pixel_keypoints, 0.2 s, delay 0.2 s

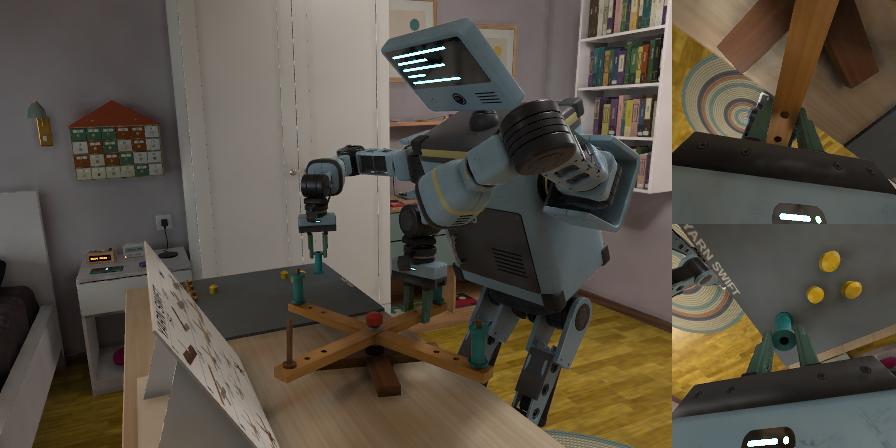R -53 90 1511, 3 97 23, -99 6 -9, 29. L 176 196 1080, -1 99 17, -73 -12 68, 32. Base. Camera 482, -3 -98 -22

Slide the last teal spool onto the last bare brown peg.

R478476477486534478473536478 L590556484580632485595642487
